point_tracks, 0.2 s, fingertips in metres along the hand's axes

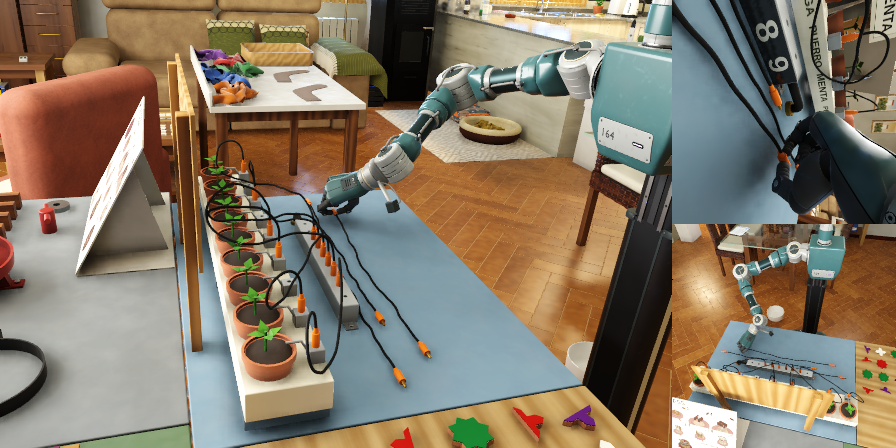R -6 -27 1476, -23 49 84, -96 5 -28, 0, tips 17 35 106, 19 58 108, 6 43 69, -10 40 61, -21 39 56. Base. Camera 1414, 5 -91 -42
0: (343.8, 186.6, 1.375)
1: (336.3, 212.2, 1.479)
2: (328.7, 212.5, 1.473)
3 thumb: (0.017, 0.035, 0.106)
4 index: (0.019, 0.058, 0.108)
5 middle: (0.006, 0.043, 0.069)
6 ring: (-0.010, 0.040, 0.061)
7 little: (-0.021, 0.039, 0.056)
base: (0.000, 0.000, 0.000)

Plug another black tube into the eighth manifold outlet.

0: (342.6, 173.9, 1.365)
1: (335.7, 206.0, 1.460)
2: (327.9, 205.7, 1.455)
3 thumb: (0.019, 0.045, 0.100)
4 index: (0.020, 0.048, 0.102)
5 middle: (0.006, 0.043, 0.066)
6 ring: (-0.010, 0.040, 0.060)
7 little: (-0.021, 0.039, 0.054)
